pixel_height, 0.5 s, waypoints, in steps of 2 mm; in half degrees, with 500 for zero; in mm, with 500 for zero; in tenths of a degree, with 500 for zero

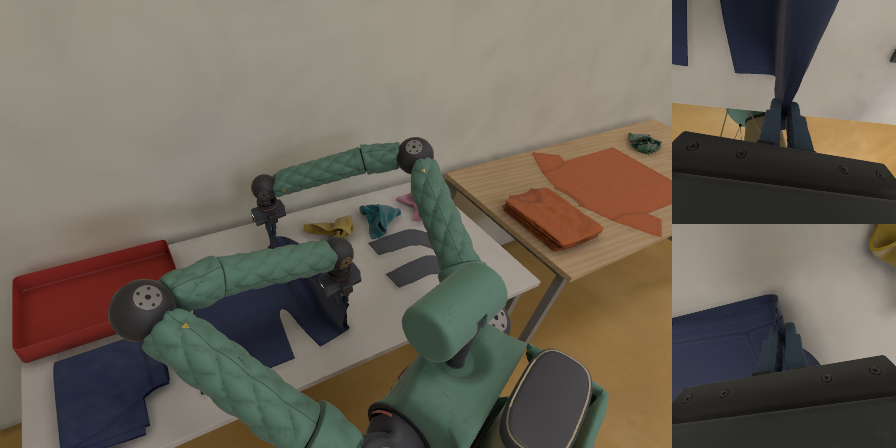R -141 1082 1209, 10 99 6, 87 -12 48, 6. L 108 1015 857, 17 98 9, 86 -19 47, 9. Base. Camera 1990, 6 65 76, 100 -9 0

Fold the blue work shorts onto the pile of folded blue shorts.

R264230460501500497501 L323299501503500494496 B500500500
